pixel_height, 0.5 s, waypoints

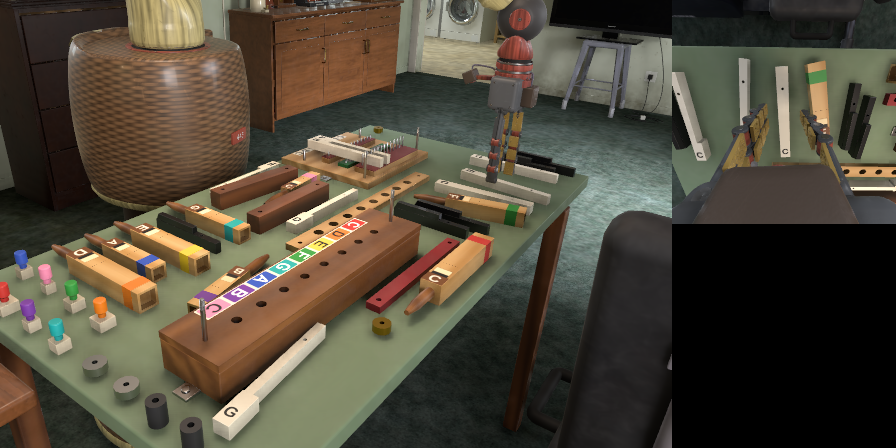R 327 390 1055, 0 100 -1, -55 0 -84, 52. Base. Camera 468, 1 44 90, 100 -3 0

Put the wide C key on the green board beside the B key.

R493174062500500500478
